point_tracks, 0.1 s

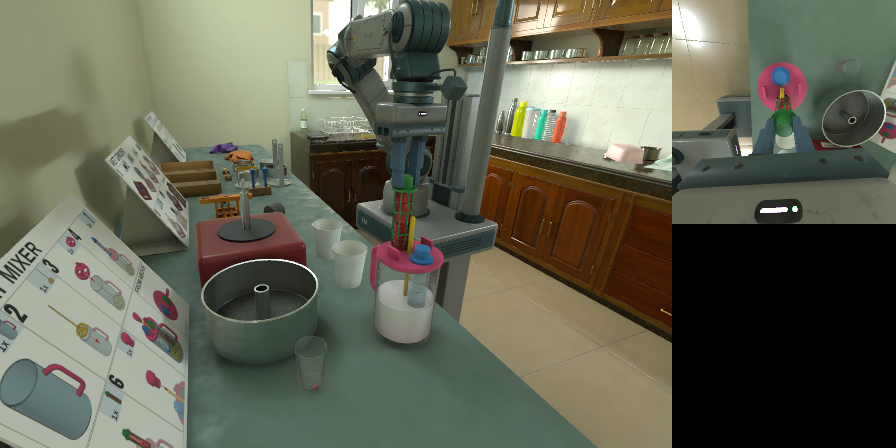R 118 -77 594, -2 93 36, -86 17 -48, 24. Base. Camera 447, 1 -93 -38
0: (411.6, 102.7, 0.550)
1: (414.5, 176.2, 0.604)
2: (394.5, 179.0, 0.583)
base: (0.000, 0.000, 0.000)

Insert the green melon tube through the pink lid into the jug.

0: (409.6, 125.7, 0.563)
1: (410.6, 196.0, 0.615)
2: (395.2, 198.7, 0.599)
